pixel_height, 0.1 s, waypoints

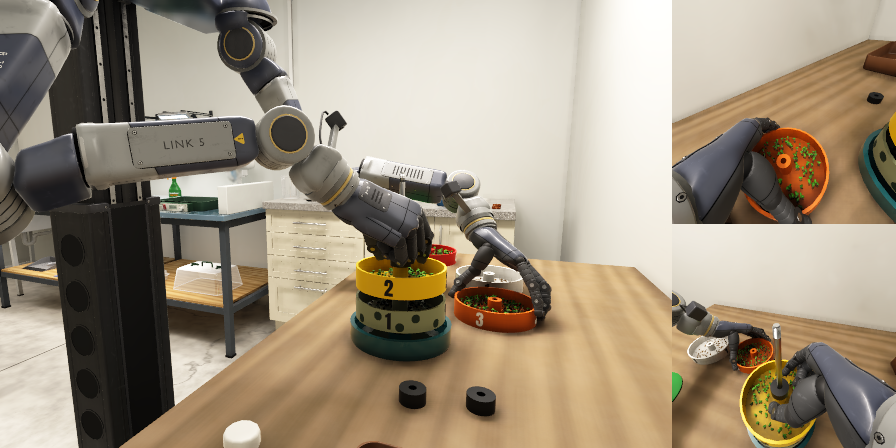R 91 138 570, 23 81 54, 92 0 -38, 27, tips 15 17 124, 15 76 125, 7 43 74, -10 40 66, -22 39 60. L 262 245 650, -30 88 -36, -76 1 65, 96, tips 15 25 116, 21 -117 118, 4 -116 120, -13 -113 118, -28 -107 101. Base. Camera 268, 0 16 99, 100 1 0

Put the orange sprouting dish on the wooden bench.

R399253129500499500499t500502500i500497500m500499499r500500500l500500500 L493303022500501500500t497498501i499505503m500503501r501505502 B500500500
